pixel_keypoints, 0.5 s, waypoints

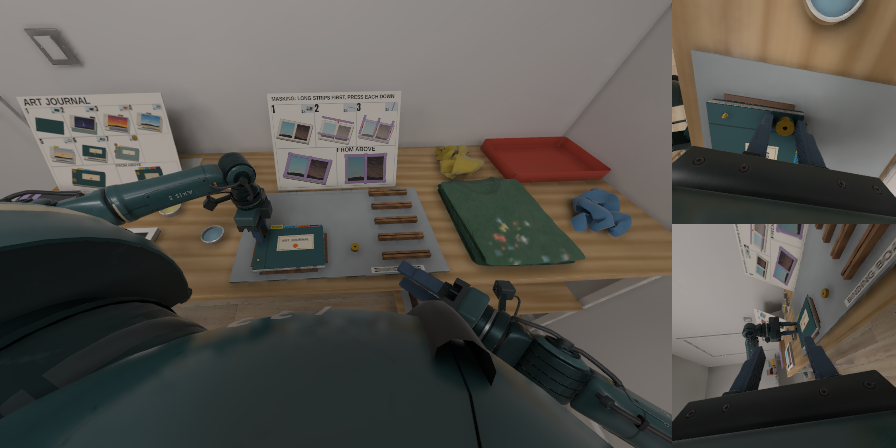R 130 98 413, -70 -42 58, 26 61 75, 55. L -207 26 625, 0 65 76, 1 -76 65, 31. Base. Head 22 50. Camera 535, 0 -64 -77

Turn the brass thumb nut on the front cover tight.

R637643500 L413466499424508482426515517 B500500500 E500500
